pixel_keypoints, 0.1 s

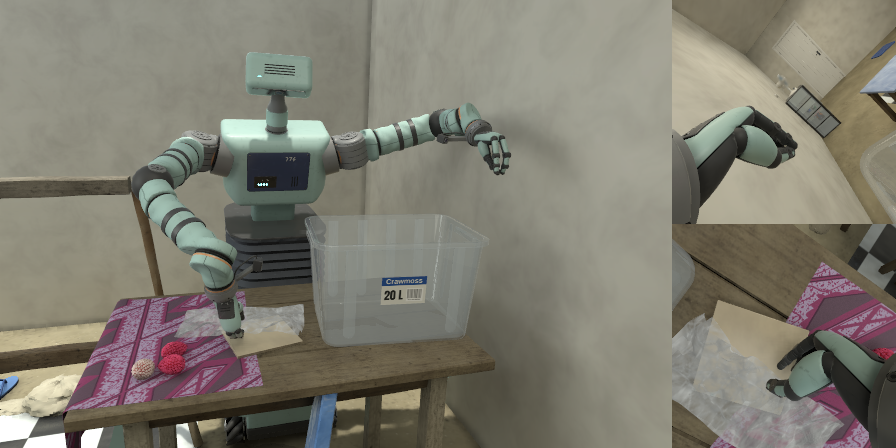R -210 223 1002, 5 38 92, 6 92 -39, 10, tips 13 23 104, 13 55 106, 5 37 62. L 364 -122 1019, 12 96 -26, -26 28 92, 0, tips 11 -37 103, 19 -42 105, 3 -42 105. Camera 1109, 2 -97 -24

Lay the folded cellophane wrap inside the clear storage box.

R391631511405635511405659509t499500500i500500500m500500500 L648347500t500498500i500502499m500502500
